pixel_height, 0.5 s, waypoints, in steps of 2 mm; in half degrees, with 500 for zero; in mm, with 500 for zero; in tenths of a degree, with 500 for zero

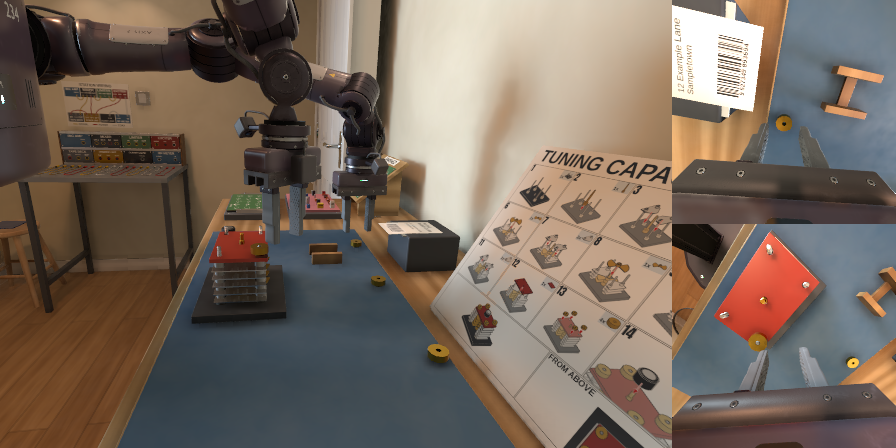R -69 168 516, 0 100 0, 57 0 82, 41. L 57 238 787, 0 100 -1, -96 0 -29, 40. Base. Camera 1148, 1 29 96, 100 -4 0

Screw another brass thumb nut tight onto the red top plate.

R317226490501391500500 L356224456 B500500500
